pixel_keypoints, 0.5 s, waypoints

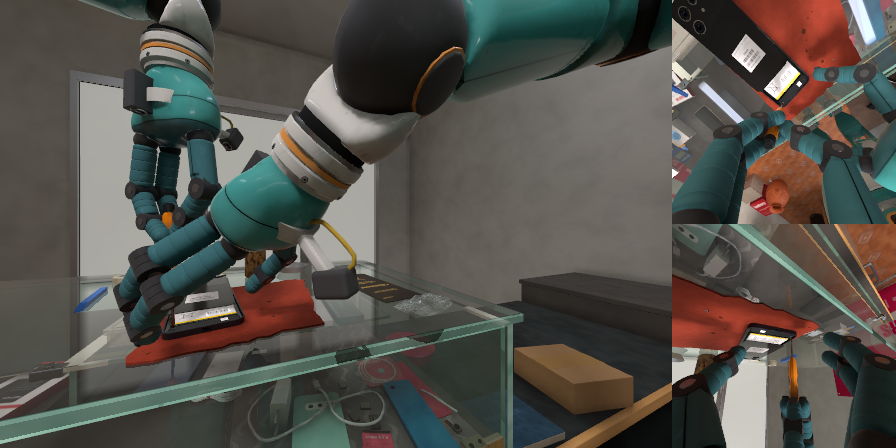R -115 66 209, -64 69 34, -47 0 -88, 85, tips 0 -51 145, 12 51 147, -12 51 147. L -157 6 222, -1 100 -1, 94 1 -35, 0, tips 0 3 144, 12 -7 146, -12 -4 145. Base. Head -22 0. Camera 113, 0 -100 0

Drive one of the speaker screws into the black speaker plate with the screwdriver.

R448466501419586493312632513t500499500i500500500m500500500 L339328491331509461343509519t500497499i500503499m500500500
